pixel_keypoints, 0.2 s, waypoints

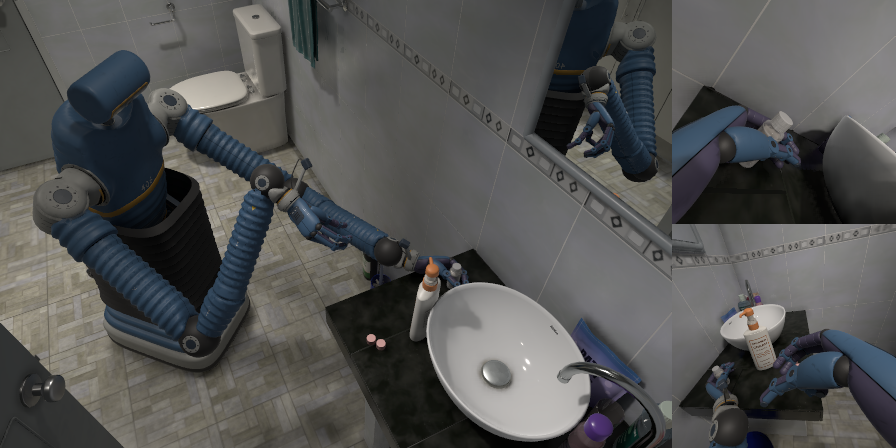R 21 20 1228, 79 32 52, 17 70 -69, 38, tips 15 15 144, 24 68 142, 7 68 142, -9 31 70. L 340 184 1300, 45 68 -58, -89 31 -34, 0, tips 14 -37 145, 22 -48 141, 5 -45 141, -10 -46 137. Camera 1867, -3 -69 -72

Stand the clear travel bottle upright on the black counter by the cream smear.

R469487500505500498509520502i500500500m500500500r500500500 L597552500619600500625596500t502493499i499501499m501496500r500497499
